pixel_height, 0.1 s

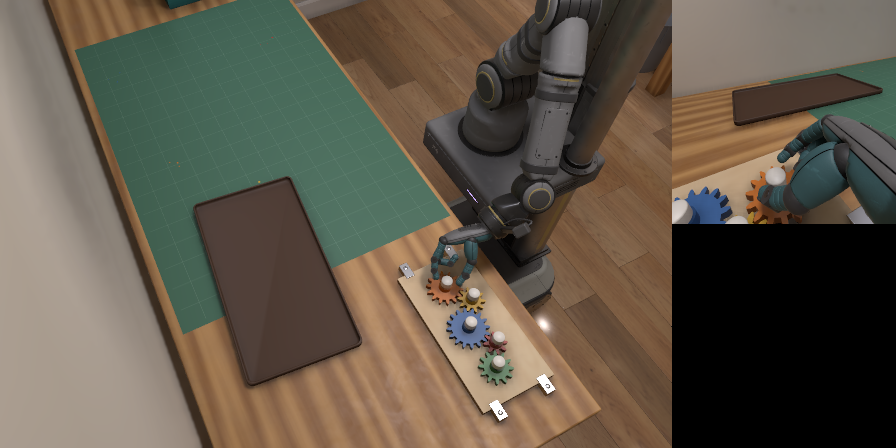R 199 956 519, -23 66 -71, -95 0 31, 18, tips 13 18 104, 13 61 105, 5 36 61. Base. Camera 1010, -1 83 56, 100 1 0

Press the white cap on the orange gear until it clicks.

R449269082500500500501t500500500i500500500m500500500 B500500500
